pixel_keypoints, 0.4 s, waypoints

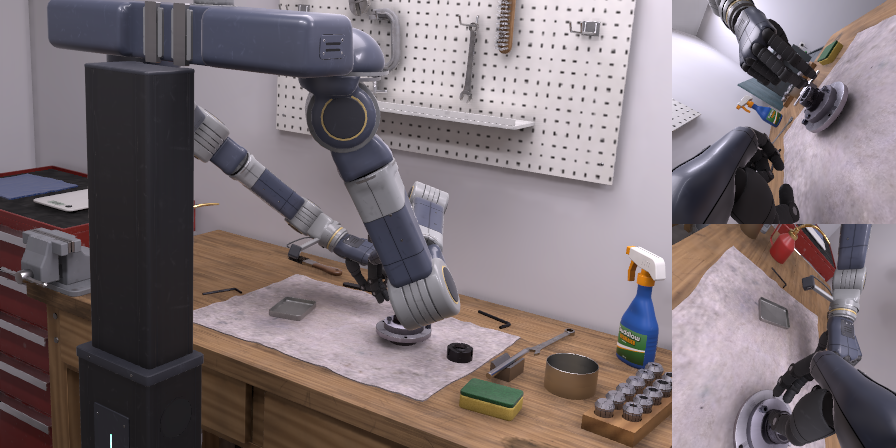R 104 144 1723, 10 95 29, -60 -17 78, 17, tips 15 31 125, 24 62 125, 6 63 125, -10 40 66, -22 39 59. L 98 143 1889, 47 85 22, -69 20 70, 8, tips 17 -31 106, 18 -64 107, 7 -44 74, -10 -40 66, -21 -39 59. Base. Camera 677, 4 -97 -26

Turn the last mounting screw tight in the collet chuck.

R547513498558602498547596498t500500500i500500500m500500500r500500499l500500500 L518527500538599501549596499t500500500i500500500m500500500r500500500l500500500 B500500500
